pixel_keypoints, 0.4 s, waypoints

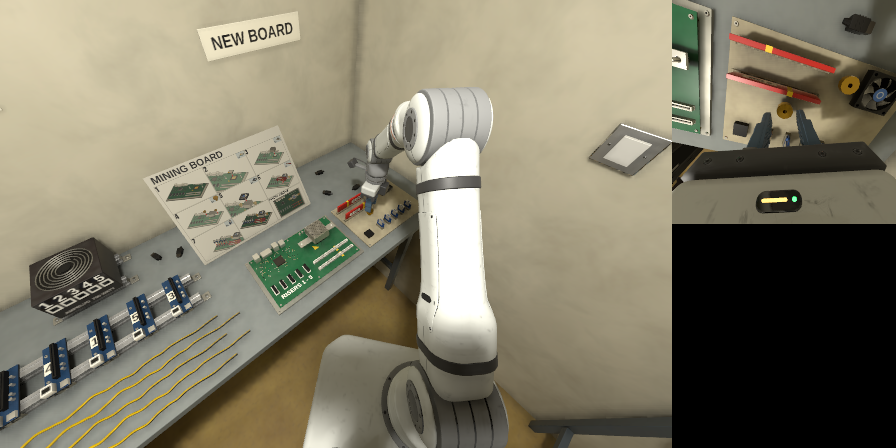R 124 -69 883, -1 63 78, 48 -68 55, 35. Base. Head 11 51. Camera 694, 0 -63 -78

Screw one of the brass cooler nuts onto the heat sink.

R537441527530485524536471524 B500500500
